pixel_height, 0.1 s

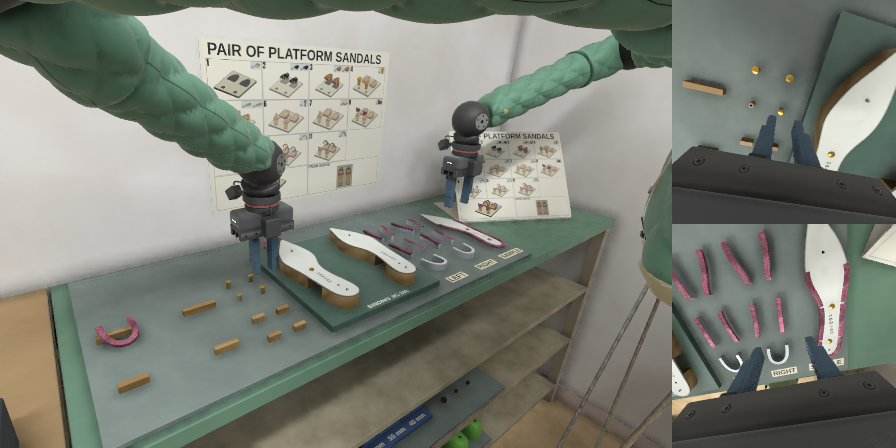R 332 311 970, 0 100 0, 80 0 61, 58. L -128 369 683, 0 100 0, 79 0 61, 23. Camera 441, 2 37 93, 100 -4 0

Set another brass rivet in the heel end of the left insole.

R456200131500500500500 L261271057500500500500
